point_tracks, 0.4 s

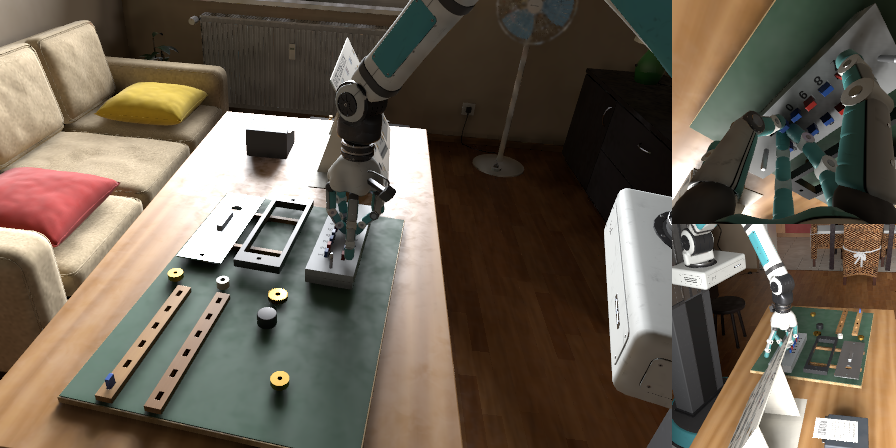R 30 4 1007, -5 85 52, -93 -24 29, 7, tips 0 -11 146, 89 -29 145, 6 9 147, -8 9 147, -90 -29 145. Base. Camera 591, 5 -85 -53
0: (354.9, 169.0, 0.945)
1: (357.0, 226.5, 1.004)
2: (344.2, 223.3, 1.011)
3: (0.000, -0.011, 0.146)
4: (0.089, -0.029, 0.145)
5: (0.006, 0.009, 0.147)
6: (-0.008, 0.009, 0.147)
7: (-0.090, -0.029, 0.145)
base: (0.000, 0.000, 0.000)

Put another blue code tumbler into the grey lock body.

0: (354.8, 169.2, 0.946)
1: (360.9, 227.7, 1.002)
2: (340.1, 222.4, 1.015)
3: (0.000, -0.018, 0.145)
4: (0.104, -0.034, 0.136)
5: (0.013, 0.017, 0.146)
6: (-0.012, 0.016, 0.146)
7: (-0.103, -0.033, 0.137)
